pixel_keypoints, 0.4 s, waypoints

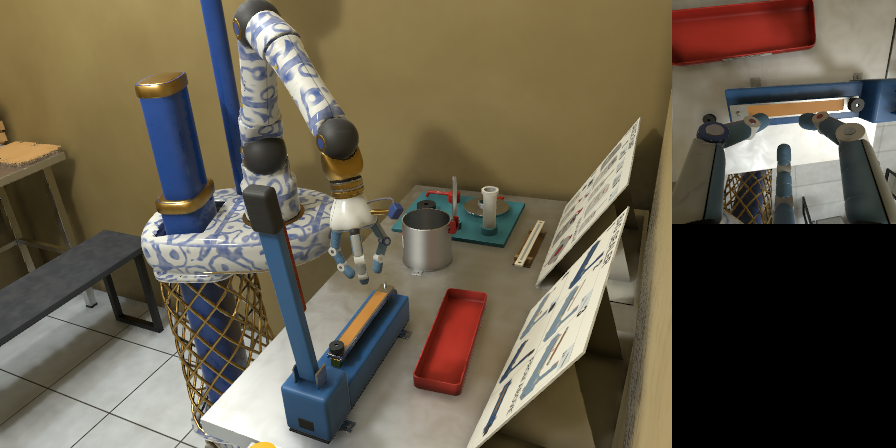R 51 88 1080, 19 95 26, -86 29 -41, 40, tips 0 -28 147, 24 14 147, -24 14 147. Base. Camera 1533, -10 -89 -45

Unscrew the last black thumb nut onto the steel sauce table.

R498527415525618415490621450t500500500i500500500m500500500 B500500500
